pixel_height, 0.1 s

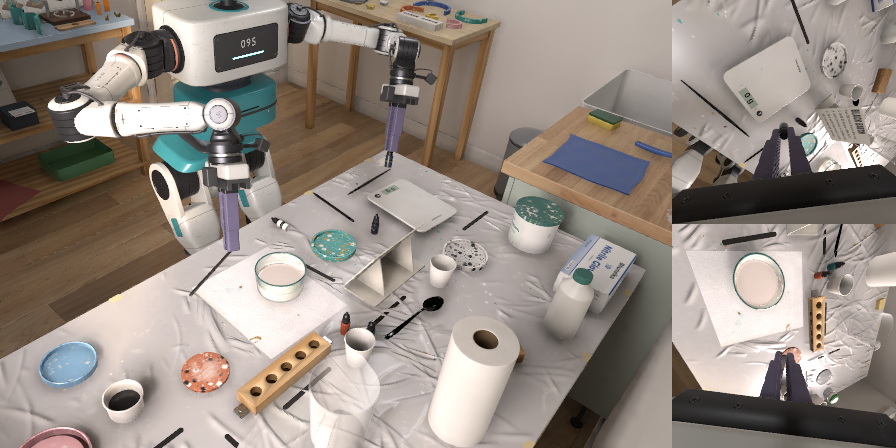R -158 711 860, 9 90 -42, 48 -41 -77, 9. L 206 717 1325, -7 91 -42, 37 -37 -85, 14. Base. Camera 903, 5 60 80, 100 -8 0

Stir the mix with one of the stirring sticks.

R249233184504469518497 L390146186500500500496 B500500500
